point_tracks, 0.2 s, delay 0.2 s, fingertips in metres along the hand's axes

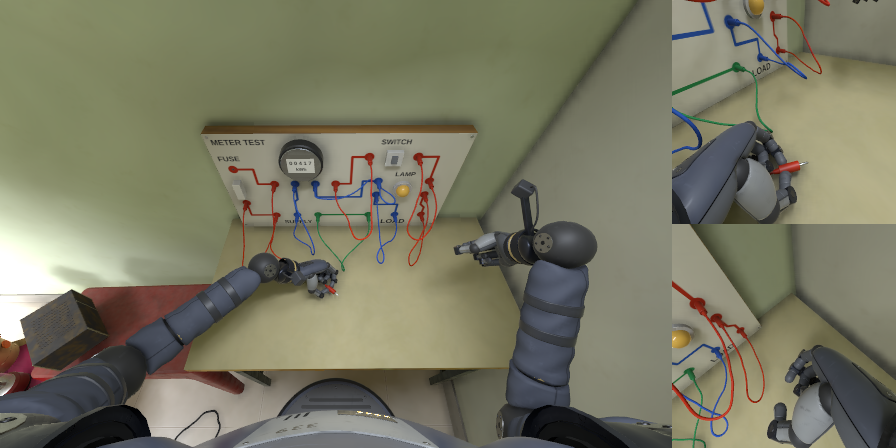R 292 59 595, -66 26 70, 71 -8 70, 17, tips 17 24 107, 17 69 108, 7 43 74, -10 40 66, -22 39 60. L -16 193 727, 44 78 45, -60 63 -50, 1, tips 18 -34 106, 19 -56 108, 6 -44 70, -9 -40 61, -21 -39 55. Base. Head 0 52. Camera 694, 0 -62 -78
0: (515.7, 236.7, 0.511)
1: (453.9, 248.8, 0.582)
2: (459.6, 246.5, 0.608)
3 thumb: (0.017, 0.024, 0.107)
4 index: (0.017, 0.069, 0.108)
5 middle: (0.007, 0.043, 0.074)
6 ring: (-0.010, 0.040, 0.066)
7 little: (-0.022, 0.039, 0.060)
10: (309.9, 259.6, 0.673)
11: (327.5, 291.6, 0.722)
12: (331.9, 286.1, 0.732)
13 thumb: (0.018, -0.034, 0.106)
14 index: (0.019, -0.056, 0.108)
15 middle: (0.006, -0.044, 0.070)
16 ring: (-0.009, -0.040, 0.061)
17 little: (-0.021, -0.039, 0.055)
base: (0.000, 0.000, 0.000)
head: (0.000, 0.901)

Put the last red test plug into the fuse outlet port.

0: (515.7, 236.6, 0.511)
1: (453.9, 248.8, 0.582)
2: (459.6, 246.5, 0.608)
5 middle: (0.007, 0.044, 0.073)
6 ring: (-0.010, 0.041, 0.065)
7 little: (-0.021, 0.039, 0.059)
10: (301.2, 252.9, 0.632)
11: (324.8, 285.9, 0.677)
12: (328.3, 280.0, 0.689)
13 thumb: (0.018, -0.038, 0.104)
14 index: (0.020, -0.051, 0.106)
15 middle: (0.006, -0.044, 0.067)
16 ring: (-0.010, -0.041, 0.059)
17 little: (-0.021, -0.040, 0.053)
head: (-0.001, 0.901)
